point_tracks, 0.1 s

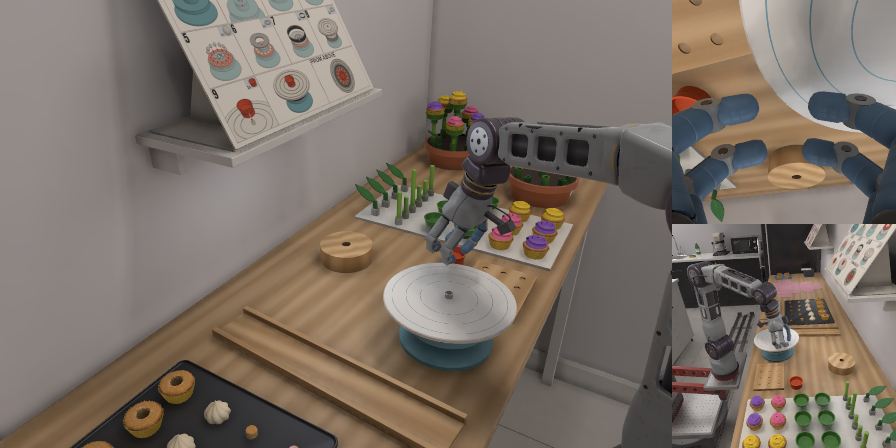R 218 54 1023, -18 76 63, -71 34 -61, 31, tips 18 -23 131, 18 23 131, -18 21 131, -18 -20 130. Camera 652, -2 -88 -47
0: (469.6, 202.4, 0.948)
1: (455.8, 246.2, 1.039)
2: (440.4, 255.9, 1.008)
3: (0.018, -0.023, 0.131)
4: (0.018, 0.023, 0.131)
5: (-0.018, 0.021, 0.131)
6: (-0.018, -0.020, 0.130)

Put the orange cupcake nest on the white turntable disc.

0: (466.8, 192.3, 0.999)
1: (460.6, 235.9, 1.091)
2: (439.9, 248.0, 1.049)
3: (0.018, -0.034, 0.133)
4: (0.018, 0.036, 0.135)
5: (-0.018, 0.034, 0.133)
6: (-0.018, -0.033, 0.132)
